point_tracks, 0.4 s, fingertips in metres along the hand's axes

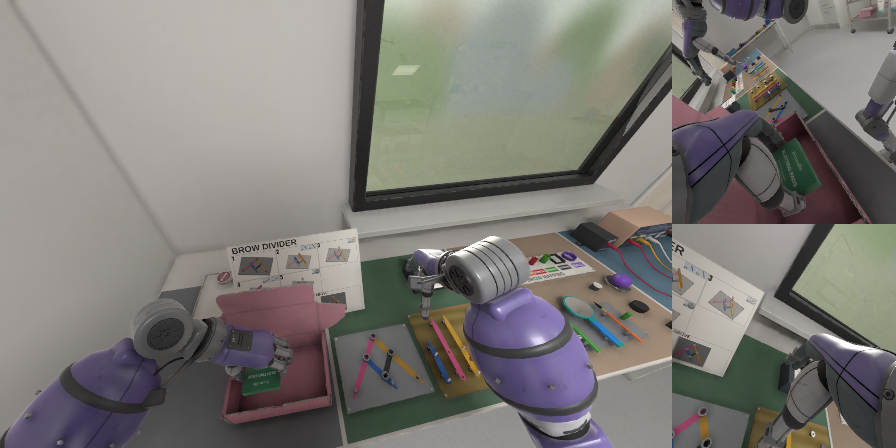R 180 142 493, 0 77 64, 3 -64 77, 96, tips 15 -12 123, 21 106 124, 4 106 125, -13 107 122. L -150 300 455, 0 77 64, -99 10 -12, 67, tips 16 -6 125, 21 -87 126, 4 -87 125, -13 -83 122. Base. Camera 634, 0 -77 -64
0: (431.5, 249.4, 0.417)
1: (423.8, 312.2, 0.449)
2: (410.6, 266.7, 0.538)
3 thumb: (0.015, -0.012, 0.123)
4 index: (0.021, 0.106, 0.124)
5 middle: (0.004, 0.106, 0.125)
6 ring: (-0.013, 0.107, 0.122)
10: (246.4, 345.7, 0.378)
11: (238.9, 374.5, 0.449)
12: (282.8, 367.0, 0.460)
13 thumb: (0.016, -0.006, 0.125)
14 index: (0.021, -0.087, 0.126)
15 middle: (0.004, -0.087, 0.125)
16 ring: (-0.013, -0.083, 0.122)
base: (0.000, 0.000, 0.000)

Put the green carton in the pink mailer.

0: (431.5, 249.5, 0.417)
1: (423.8, 312.2, 0.449)
2: (410.6, 266.7, 0.538)
10: (247.1, 347.1, 0.382)
11: (243.6, 374.8, 0.454)
12: (279.6, 368.7, 0.463)
13 thumb: (0.016, -0.017, 0.125)
14 index: (0.021, -0.081, 0.126)
15 middle: (0.004, -0.082, 0.125)
16 ring: (-0.013, -0.082, 0.122)
